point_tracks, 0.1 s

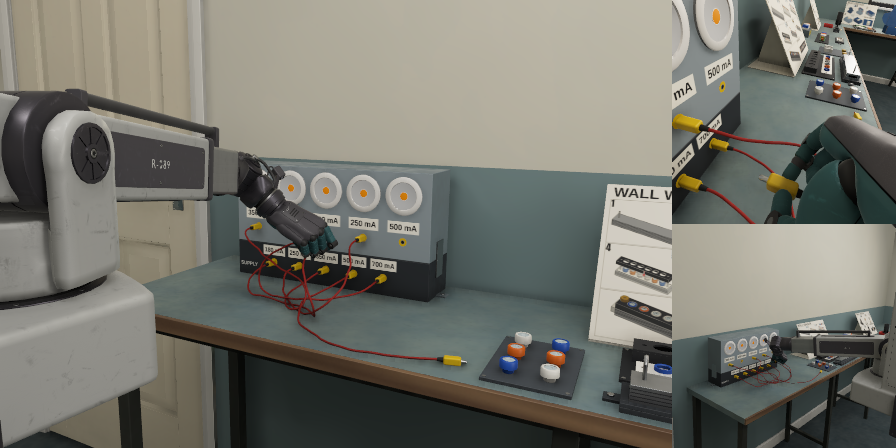R -35 64 1178, 25 78 57, 84 11 -53, 0, tips 17 36 104, 19 58 104, 7 32 71, -8 28 65, -17 31 56. Base. Camera 1205, 1 -98 -18
0: (301.3, 207.4, 1.110)
1: (314.0, 253.5, 1.183)
2: (322.1, 254.9, 1.172)
3: (0.017, 0.036, 0.104)
4: (0.019, 0.058, 0.104)
5: (0.007, 0.032, 0.071)
6: (-0.008, 0.028, 0.065)
7: (-0.017, 0.031, 0.056)
base: (0.000, 0.000, 0.000)

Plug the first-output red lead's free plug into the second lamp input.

0: (281.2, 200.9, 1.152)
1: (293.6, 245.8, 1.226)
2: (301.6, 246.9, 1.216)
3: (0.019, 0.045, 0.098)
4: (0.022, 0.047, 0.097)
6: (-0.008, 0.029, 0.063)
7: (-0.016, 0.031, 0.057)
